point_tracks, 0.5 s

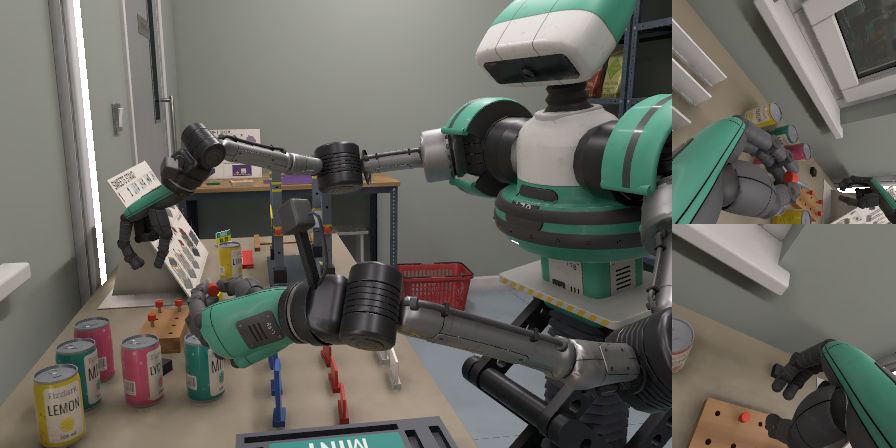R -322 63 1015, 1 98 20, -99 -1 12, 22, tips 15 29 124, 24 65 125, 7 65 125, -10 40 66, -21 39 60. L -136 77 673, -39 -19 90, 83 -50 25, 4, tips 15 -37 125, 24 -58 126, 6 -55 125, -10 -43 56, -22 -42 51. Base. Camera 1229, -2 -98 -20
0: (141.6, 190.3, 0.990)
1: (158.6, 260.0, 1.012)
2: (135.4, 259.4, 1.017)
3: (0.015, 0.029, 0.124)
4: (0.024, 0.065, 0.125)
5: (0.007, 0.065, 0.125)
6: (-0.010, 0.040, 0.066)
7: (-0.021, 0.039, 0.060)
10: (241.0, 327.0, 0.565)
11: (224.8, 285.1, 0.676)
12: (205.9, 296.4, 0.670)
13: (0.015, -0.037, 0.125)
14: (0.024, -0.058, 0.126)
15: (0.006, -0.055, 0.125)
16: (-0.010, -0.043, 0.056)
17: (-0.022, -0.042, 0.051)
base: (0.000, 0.000, 0.000)

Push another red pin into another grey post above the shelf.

0: (143.9, 222.9, 1.003)
1: (160.9, 291.1, 1.024)
2: (138.0, 290.5, 1.029)
6: (-0.010, 0.041, 0.066)
7: (-0.021, 0.038, 0.059)
10: (241.0, 326.8, 0.565)
11: (223.1, 285.9, 0.676)
12: (207.6, 295.2, 0.671)
13: (0.019, -0.050, 0.121)
14: (0.022, -0.048, 0.123)
15: (0.006, -0.052, 0.124)
16: (-0.010, -0.044, 0.056)
17: (-0.021, -0.041, 0.051)
